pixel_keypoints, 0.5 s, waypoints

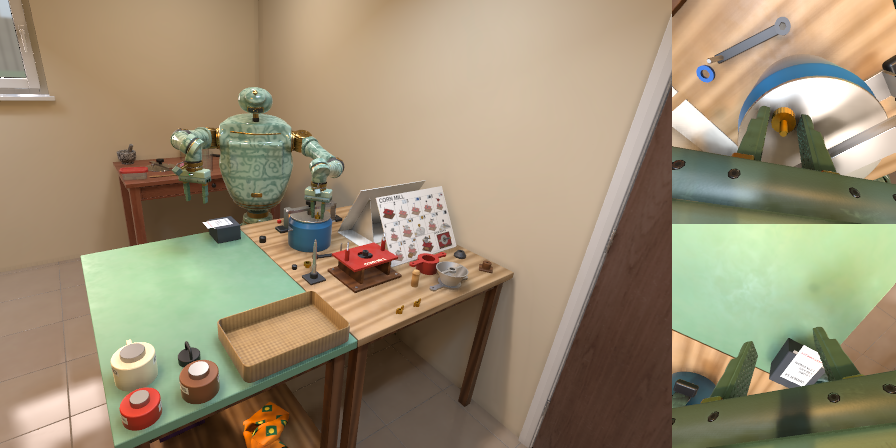R -550 -99 1503, -6 92 39, -98 -13 16, 62. L -81 -38 1666, -6 92 40, -97 -15 20, 31. Base. Camera 782, 6 -92 -39

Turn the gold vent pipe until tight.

R358417500 L482447500477487486484483514 B500500500
